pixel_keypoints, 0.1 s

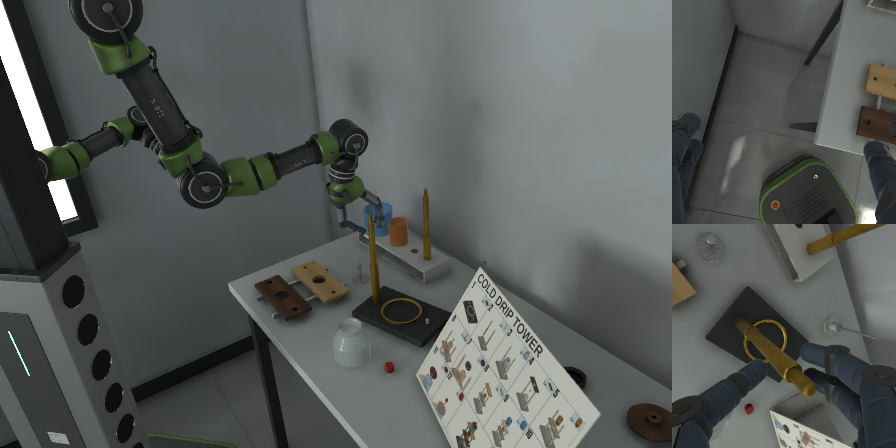R 81 2 1453, 51 72 46, 85 -50 -16, 27, tips 0 -22 145, 12 21 147, -12 22 147. L -408 -113 1715, 43 66 61, 63 26 -73, 126, tips 0 75 145, 12 -74 147, -12 -74 147. Base. Camera 1690, -10 -87 -48

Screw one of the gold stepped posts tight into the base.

R512453481525512491539489506t500500500i500500500m500500500 L336396500372449500349433500 B500500500
